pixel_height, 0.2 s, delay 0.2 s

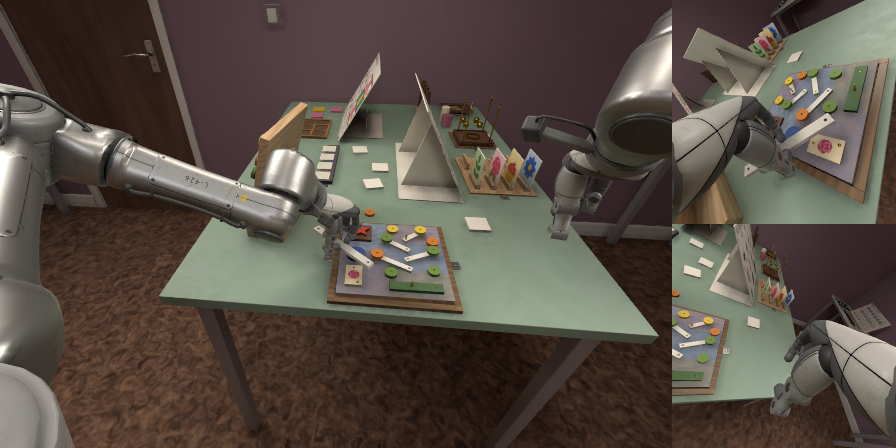R 321 284 373, 0 100 0, 55 0 84, 24, tips 15 23 122, 17 79 124, 6 47 80, -11 43 71. L 9 457 518, -1 100 0, -71 0 -70, 4, tips 18 -38 122, 19 -68 123, 7 -48 70, -11 -46 62. Base. Head 23 37. Camera 526, 0 61 79, 100 0 0

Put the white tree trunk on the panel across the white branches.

R553222242500500500499t500501500i500499500m500500499r499500499 L365245070500535499496t500497499i500503499m500500500r500500500 B500500500 E500500
